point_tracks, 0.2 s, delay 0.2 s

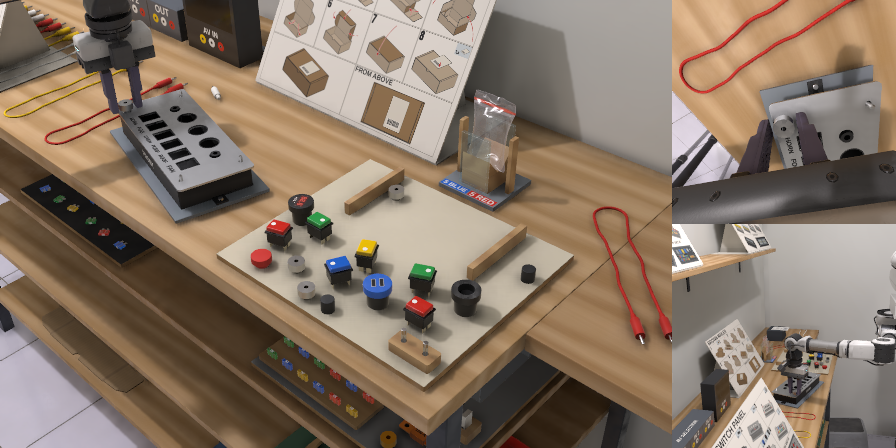R -340 -197 1402, 3 81 59, 87 -31 38, 28. Base. Camera 736, -4 -80 -60
0: (110.7, 31.2, 1.331)
1: (109.7, 104.8, 1.393)
2: (138.6, 97.0, 1.411)
base: (0.000, 0.000, 0.000)

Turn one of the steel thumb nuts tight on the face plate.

0: (110.4, 31.3, 1.330)
1: (119.9, 108.3, 1.382)
2: (128.7, 93.8, 1.421)
